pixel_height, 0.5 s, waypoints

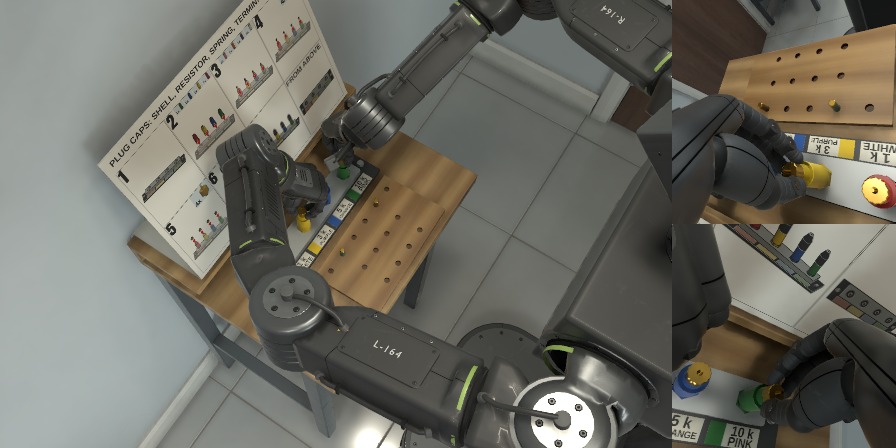R -12 1106 598, 11 98 -15, -57 19 80, 10, tips 13 28 105, 20 51 105, 5 49 106, -8 34 51, -18 33 47. L -78 1106 499, -18 98 -4, -96 -19 -19, 10, tips 12 -27 105, 21 -49 106, 5 -50 106, -8 -34 51, -18 -33 46. Base. Camera 1189, -2 92 39, 100 2 0

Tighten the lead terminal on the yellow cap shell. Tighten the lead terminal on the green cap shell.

R342156083499379499509t500495500i500504500m500506500r500500500l500500500 L301210083499380501509t500504500i500494499m500495500r500500501l500500500 B500500500
